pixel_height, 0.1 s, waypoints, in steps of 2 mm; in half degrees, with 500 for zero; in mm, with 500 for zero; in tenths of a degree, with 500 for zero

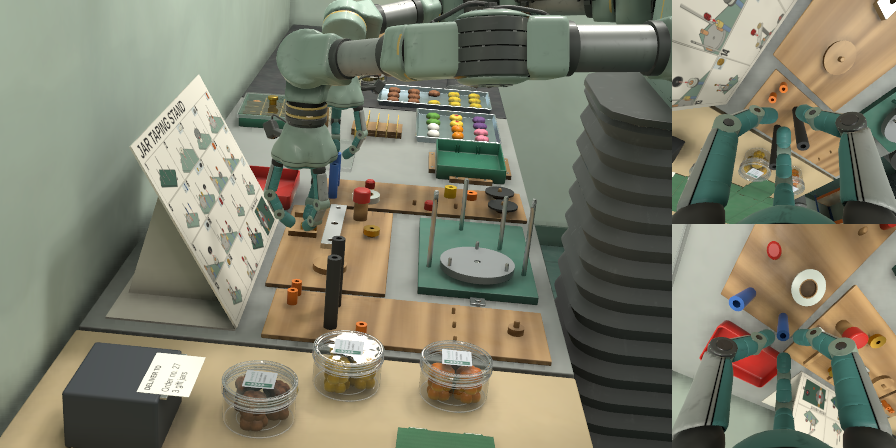R 36 576 1794, 0 100 -1, 8 -1 -100, 25, tips 0 -21 147, 18 10 147, -18 10 147. L -18 547 1358, 1 100 0, 41 0 91, 22, tips 0 24 146, 14 -8 145, -14 -8 145. Base. Camera 1462, 2 38 93, 100 -6 0

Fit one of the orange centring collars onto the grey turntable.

R336149443500500500501t500500500i500500500m500500500 L299254427500498501491t500492498i494504497m506504497 B500500500
